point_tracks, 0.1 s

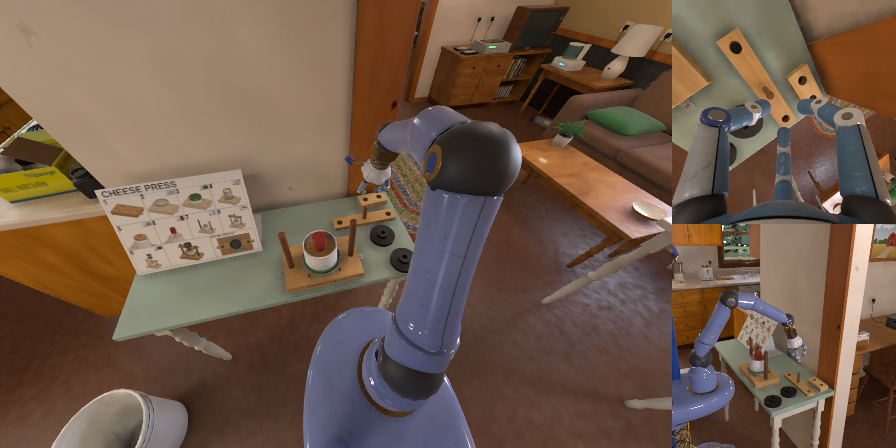R 116 -129 790, -8 33 94, 73 -62 28, 36, tips 0 -26 146, 23 13 146, -22 13 146. Base. Camera 716, 0 -64 -77
0: (376.5, 166.9, 0.677)
1: (362.4, 190.9, 0.782)
2: (373.4, 181.8, 0.798)
3: (0.000, -0.026, 0.146)
4: (0.023, 0.013, 0.146)
5: (-0.022, 0.013, 0.146)
base: (0.000, 0.000, 0.000)

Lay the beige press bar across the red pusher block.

0: (374.8, 178.3, 0.714)
1: (361.5, 199.5, 0.819)
2: (372.1, 190.6, 0.835)
5: (-0.023, 0.013, 0.146)
